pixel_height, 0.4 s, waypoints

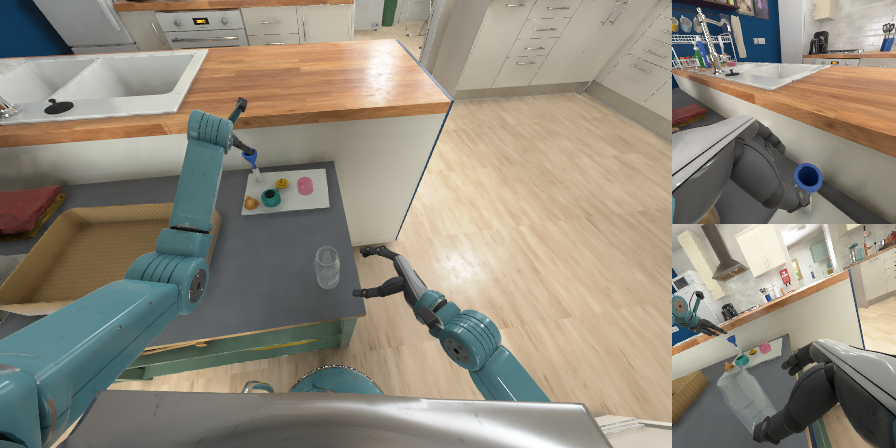R 59 466 206, -88 42 21, 24 0 97, 84, tips 15 -2 124, 21 96 126, 4 96 125. L -283 393 553, 24 80 55, 92 0 -40, 42, tips 15 -8 125, 15 -86 126, 6 -44 74. Base. Camera 562, 0 81 58, 100 0 0

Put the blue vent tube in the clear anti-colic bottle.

R329269062500500500501t500499500i500500500m500500500 L236146169500500500499t500500500i500500500m500500500
